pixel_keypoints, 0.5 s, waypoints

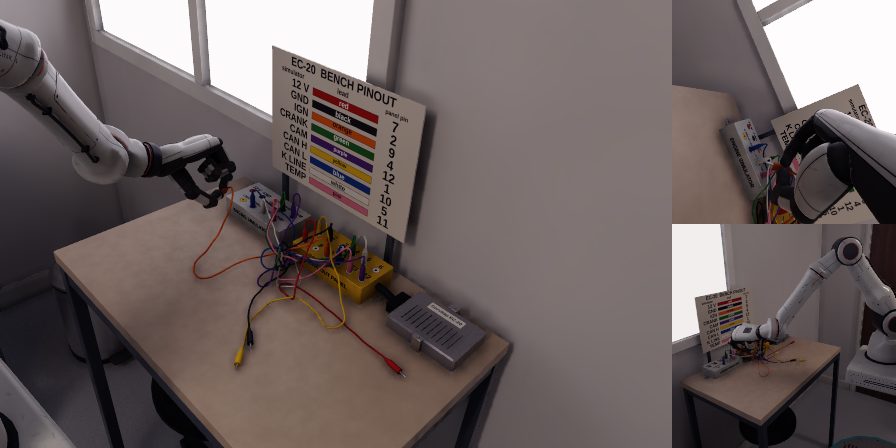R -236 -65 1198, 55 62 57, 34 -78 52, 0, tips 25 53 154, 27 77 157, 10 64 88, -14 61 79, -31 59 72. Base. Camera 778, 6 -82 -57

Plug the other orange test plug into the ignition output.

R358394522406434518406424520t503525486i504476484m500500500r500500500l501500500 B500500500
